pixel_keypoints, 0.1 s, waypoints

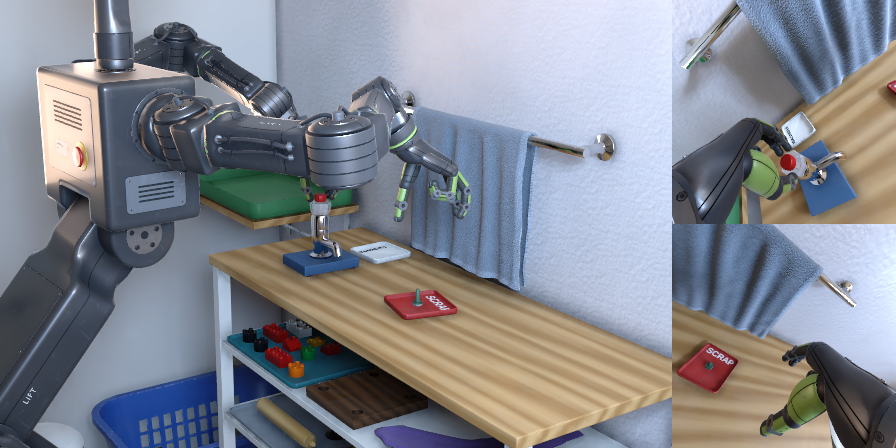R 158 -20 1730, -1 96 28, 96 -7 28, 93, tips 15 -7 124, 24 101 125, 7 101 126, -10 40 66, -22 39 60. L -33 -62 2110, 0 96 28, -85 15 -50, 32, tips 15 -23 124, 24 -70 125, 6 -71 125, -10 -40 66, -22 -39 59. Base. Camera 681, 0 -96 -28

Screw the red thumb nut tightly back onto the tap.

R594377500563484500621478499t500500500i500500500m500500500r500500499l500500500 L484369500476459495491450505t500500500m500500500r500501500l500500500 B500500500
